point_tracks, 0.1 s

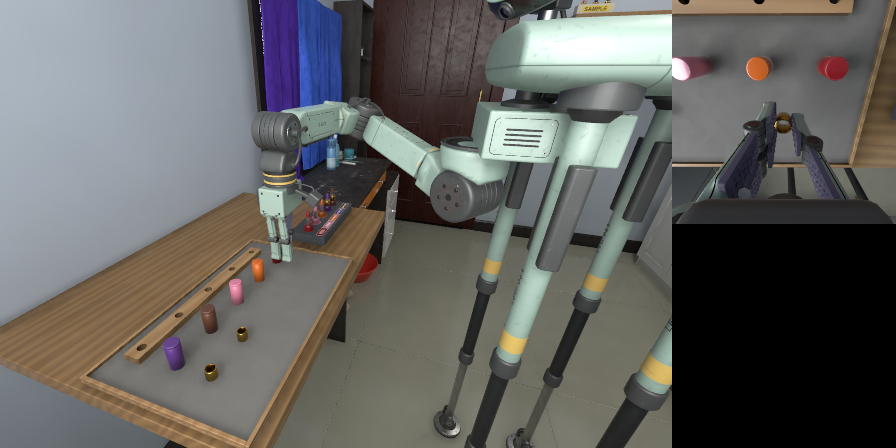R -110 55 670, -1 91 42, 33 -40 86, 16. Base. Camera 419, 1 -90 -43
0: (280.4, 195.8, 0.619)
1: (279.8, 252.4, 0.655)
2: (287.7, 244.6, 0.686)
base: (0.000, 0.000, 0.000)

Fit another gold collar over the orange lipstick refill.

0: (288.7, 181.4, 0.657)
1: (288.7, 235.0, 0.696)
2: (294.7, 229.3, 0.722)
